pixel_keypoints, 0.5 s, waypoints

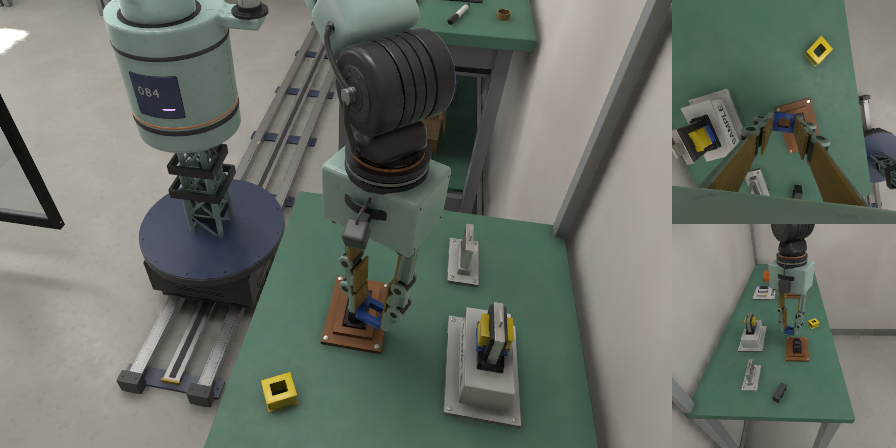R 53 110 728, 0 72 70, -82 -40 41, 40. Camera 676, 1 -71 -70

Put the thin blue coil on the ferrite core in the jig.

R530503540545597546508585526
